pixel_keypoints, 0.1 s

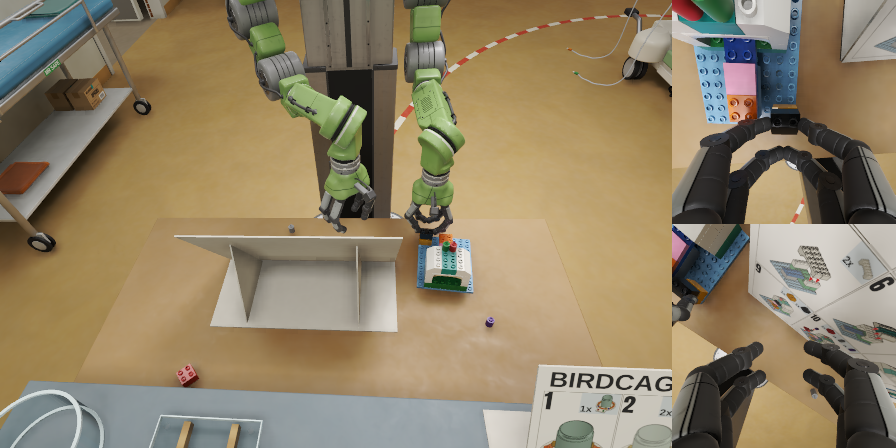R 30 -16 924, 7 68 73, -80 47 -37, 44, tips 19 -30 146, 18 30 146, -18 30 147, -18 -30 146. L 229 1 1009, 5 69 73, -99 -9 15, 25, tips 18 21 146, 18 -20 146, -18 -5 145, -18 5 145. Base. Camera 802, -7 -68 -73

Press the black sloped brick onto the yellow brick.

R509429500522480499502497501t500499500i500500500m500500500r500500500 L595447499583499498596501500t500477490i500532484m500529481r500471481 B500500500
